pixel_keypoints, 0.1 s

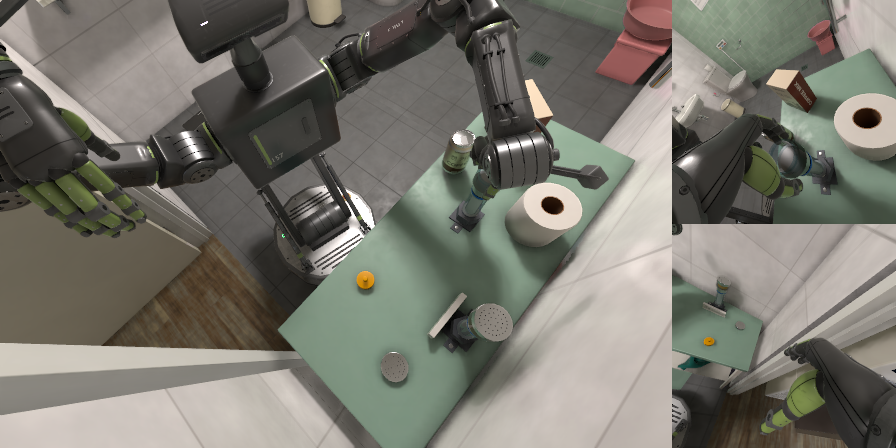R -276 -52 386, 14 39 91, 52 75 -40, 96, tips 15 -12 123, 21 106 124, 4 106 125, -13 107 122, -28 104 102. L 312 -93 604, 13 40 91, -33 88 -34, 64, tips 15 -7 125, 24 -86 126, 6 -86 126, -10 -40 66, -21 -39 60. Camera 743, -14 -39 -91

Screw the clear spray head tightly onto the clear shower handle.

L677372500650454502656406498t500496500i500504500m500505500r500500500l500500499
